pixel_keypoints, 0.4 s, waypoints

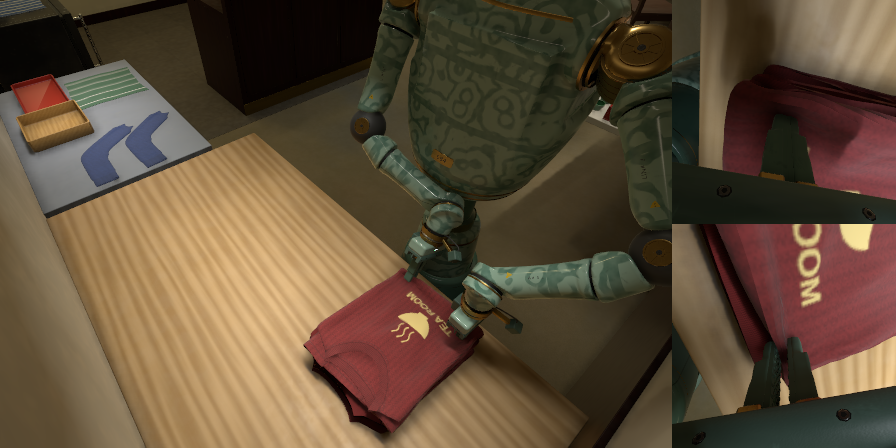R 201 138 1057, -33 82 47, -70 12 -70, 9. L 302 262 947, 0 67 74, -78 46 -42, 0. Base. Camera 949, 0 -68 -73

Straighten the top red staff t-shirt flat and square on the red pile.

R594520501576573499571575504 L637624501622666501627659501 B500500500
